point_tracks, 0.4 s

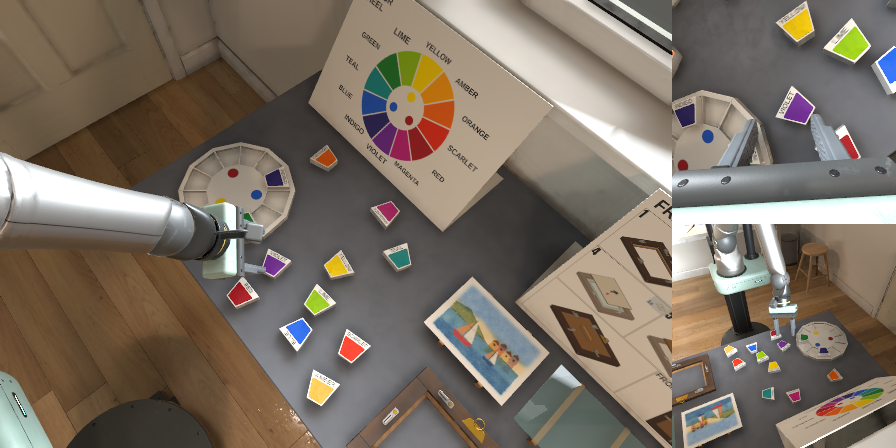R -138 46 743, 38 19 91, 7 97 -24, 58. Camera 771, 3 -42 -91
0: (212.5, 238.4, 0.634)
1: (255.6, 227.7, 0.752)
2: (256.7, 271.7, 0.734)

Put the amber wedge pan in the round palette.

0: (238.3, 286.3, 0.602)
1: (282.3, 274.0, 0.719)
2: (273.7, 320.9, 0.699)
